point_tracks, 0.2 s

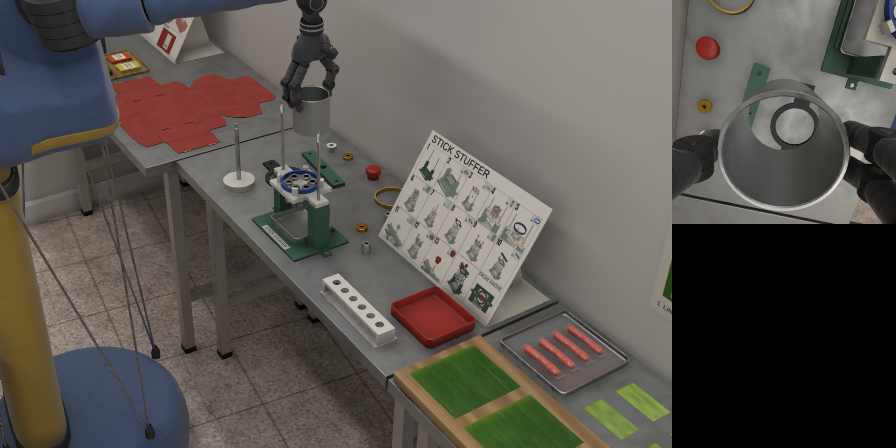R -64 -331 2401, -2 83 56, -73 37 -57, 89, tips 0 -57 176, 15 54 178, -15 54 178. Base. Camera 1330, 1 -83 -56
0: (310.6, 52.2, 2.334)
1: (325.9, 89.3, 2.432)
2: (294.5, 101.5, 2.370)
3: (0.000, -0.057, 0.176)
4: (0.015, 0.054, 0.178)
5: (-0.015, 0.054, 0.178)
base: (0.000, 0.000, 0.000)

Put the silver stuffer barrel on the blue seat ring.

0: (320.5, 56.3, 2.290)
1: (333.7, 94.8, 2.384)
2: (306.1, 105.4, 2.331)
3: (0.000, -0.038, 0.175)
4: (0.015, 0.038, 0.177)
5: (-0.015, 0.037, 0.177)
